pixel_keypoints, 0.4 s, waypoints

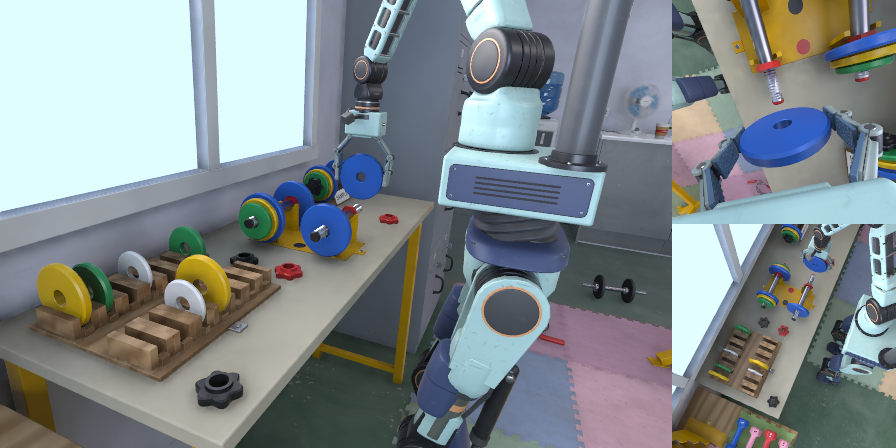R 69 -119 1140, -6 95 31, -92 -18 36, 123. Base. Camera 377, 5 -95 -31

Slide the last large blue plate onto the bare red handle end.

R527411518546481521502470516 B500500500
